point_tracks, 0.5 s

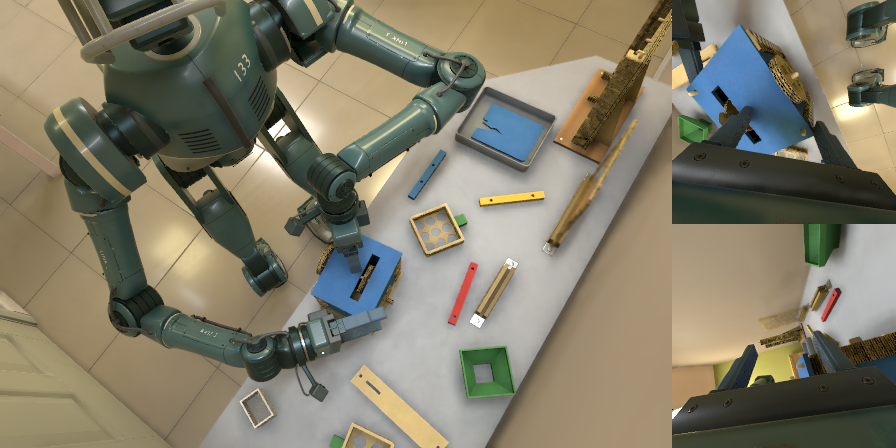R 71 170 872, 95 -28 14, -1 41 91, 78. L 27 42 944, 16 55 82, -19 -80 57, 86. Base. Camera 1045, -11 -35 -93
0: (310.0, 340.7, 0.855)
1: (377.6, 312.6, 0.828)
2: (372.8, 325.3, 0.917)
10: (339.3, 209.1, 0.846)
11: (343.7, 223.2, 0.974)
12: (355.1, 268.7, 0.914)
base: (0.000, 0.000, 0.000)

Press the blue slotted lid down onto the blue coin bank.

0: (310.9, 340.8, 0.856)
1: (378.3, 312.3, 0.829)
2: (373.1, 324.2, 0.918)
10: (338.8, 202.7, 0.849)
11: (344.5, 223.1, 0.975)
12: (355.1, 266.1, 0.906)
